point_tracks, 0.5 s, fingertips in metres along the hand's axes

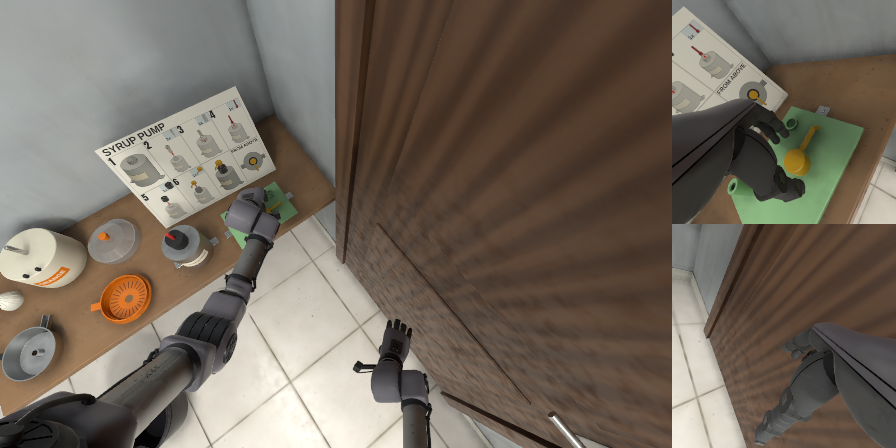R 164 372 946, 10 39 92, 34 -88 34, 96, tips 15 -12 123, 26 105 124, 5 106 125, -16 106 122, -40 102 103. L -238 -47 978, 0 36 93, 14 92 -36, 61, tips 15 -9 125, 24 -85 126, 5 -85 125, -11 -40 66, -27 -38 59. Base. Camera 1705, 0 -36 -93
0: (389.6, 339.3, 0.836)
1: (381.7, 359.5, 0.926)
2: (391.9, 322.4, 0.965)
3 thumb: (0.015, -0.012, 0.123)
4 index: (0.026, 0.105, 0.124)
5 middle: (0.005, 0.106, 0.125)
6 ring: (-0.016, 0.106, 0.122)
7 little: (-0.040, 0.102, 0.103)
10: (253.0, 191.8, 0.866)
11: (263.0, 220.1, 0.963)
12: (261.8, 197.7, 0.992)
13 thumb: (0.015, -0.009, 0.125)
14 index: (0.024, -0.085, 0.126)
15 middle: (0.005, -0.085, 0.125)
16 ring: (-0.011, -0.040, 0.066)
17 little: (-0.027, -0.038, 0.059)
base: (0.000, 0.000, 0.000)

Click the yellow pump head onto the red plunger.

10: (254.4, 193.6, 0.877)
11: (264.1, 220.4, 0.976)
12: (262.9, 200.2, 1.002)
13 thumb: (0.015, -0.014, 0.124)
14 index: (0.024, -0.081, 0.126)
15 middle: (0.005, -0.080, 0.125)
17 little: (-0.027, -0.038, 0.060)
